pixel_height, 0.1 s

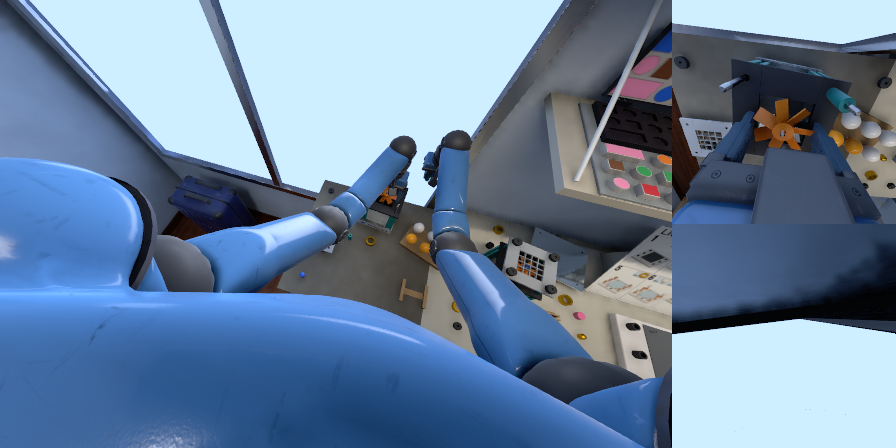R 357 681 550, 8 96 28, 96 0 -26, 15. L 191 705 481, -1 100 0, 92 0 -39, 80. Base. Camera 871, 0 89 45, 100 0 0

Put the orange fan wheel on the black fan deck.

R429174191500500500485 L386193165500500500494 B500500500
